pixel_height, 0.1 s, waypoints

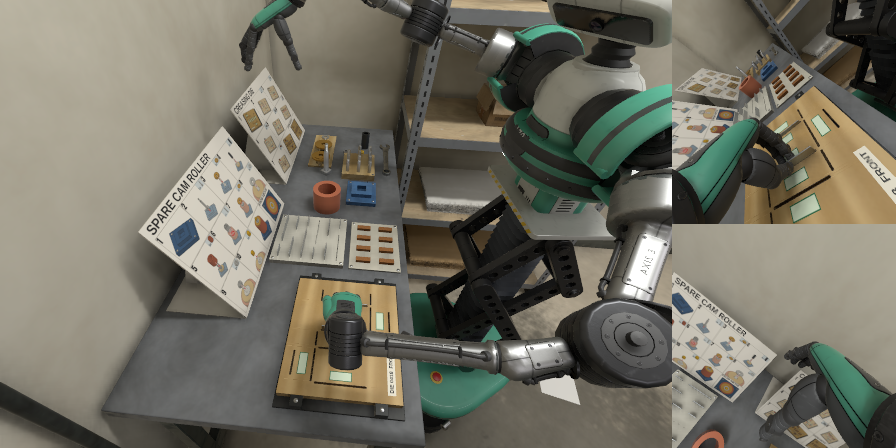R -142 224 785, 3 100 -1, -100 3 1, 96, tips 15 -12 123, 21 106 124, 4 106 125, -13 107 122, -28 104 102. L 40 615 338, -5 99 10, -8 10 -99, 0, tips 15 -39 124, 23 -51 125, 5 -52 125, -11 -43 56, -22 -42 51. Base. Camera 657, 2 68 73, 100 -3 0

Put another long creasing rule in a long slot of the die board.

R272064433500500500500 L345326042500500502500t503486494i498509496m500508496r500500500l501501500 B500500500
